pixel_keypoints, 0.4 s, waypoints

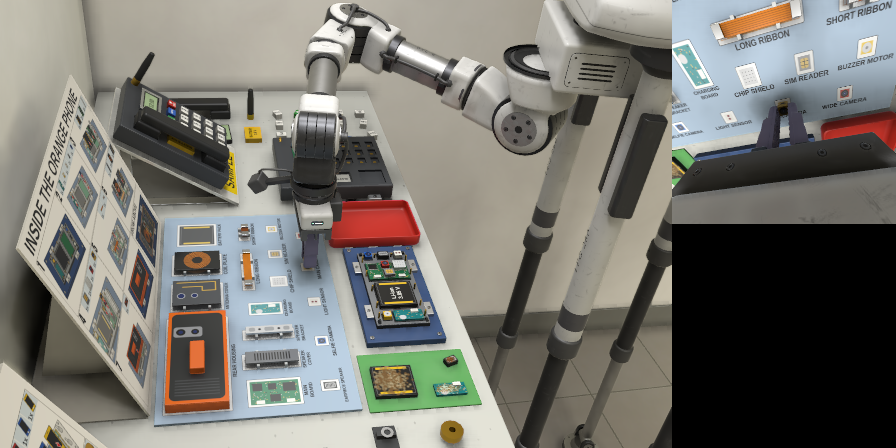R -43 52 1204, -7 81 59, -16 -59 79, 13. Base. Camera 777, 7 -81 -58

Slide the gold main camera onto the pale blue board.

R476460504475564500471539507 B500500500
